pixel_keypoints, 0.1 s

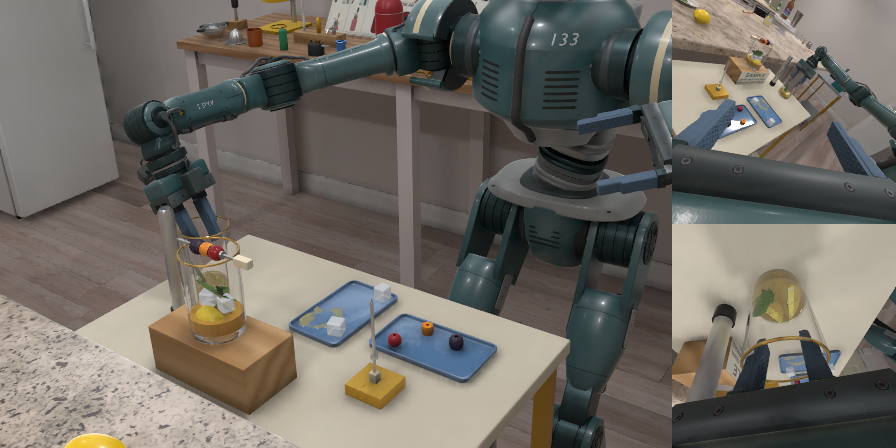R -215 24 1329, 41 89 21, 49 -40 77, 37. L 354 -93 1096, -96 19 19, -1 -74 67, 110. Base. Camera 695, -6 -90 -44

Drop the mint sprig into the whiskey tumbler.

R338422500359531500380509500
